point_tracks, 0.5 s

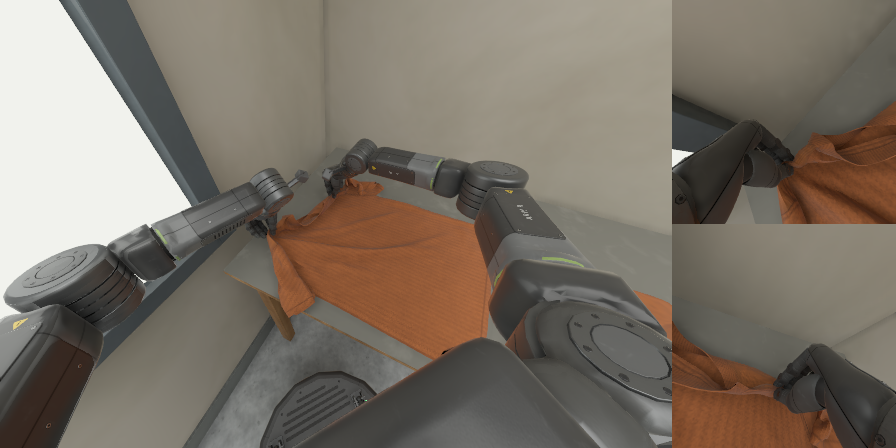R -12 -107 788, -2 66 75, -62 -60 51, 0, tips 15 39 125, 22 50 126, 4 49 126, -13 47 121, -28 49 109. L -191 17 659, 7 71 70, 77 41 -49, 0, tips 14 -40 125, 22 -52 126, 4 -52 126, -12 -48 122, -28 -49 109. Base. Head -25 46. Camera 575, 2 -66 -75
0: (331.8, 163.4, 0.698)
1: (333.2, 194.2, 0.783)
2: (329.7, 191.1, 0.793)
3: (0.015, 0.039, 0.125)
4: (0.022, 0.050, 0.126)
5: (0.004, 0.049, 0.126)
6: (-0.013, 0.047, 0.121)
7: (-0.028, 0.049, 0.109)
10: (257.4, 196.6, 0.575)
11: (272.2, 230.3, 0.655)
12: (267.9, 227.5, 0.664)
13: (0.014, -0.040, 0.125)
14: (0.022, -0.052, 0.126)
15: (0.004, -0.052, 0.126)
16: (-0.012, -0.048, 0.122)
17: (-0.028, -0.049, 0.109)
base: (0.000, 0.000, 0.000)
head: (-0.436, 0.804)

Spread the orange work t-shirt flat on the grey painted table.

0: (324.4, 149.7, 0.697)
1: (326.4, 182.3, 0.781)
2: (323.5, 179.2, 0.792)
3: (0.019, 0.071, 0.109)
4: (0.019, 0.031, 0.117)
5: (0.005, 0.041, 0.121)
10: (256.8, 195.8, 0.572)
11: (271.7, 229.9, 0.651)
12: (267.4, 227.0, 0.661)
13: (0.019, -0.073, 0.109)
14: (0.019, -0.033, 0.117)
15: (0.005, -0.042, 0.121)
17: (-0.027, -0.049, 0.109)
head: (-0.438, 0.804)
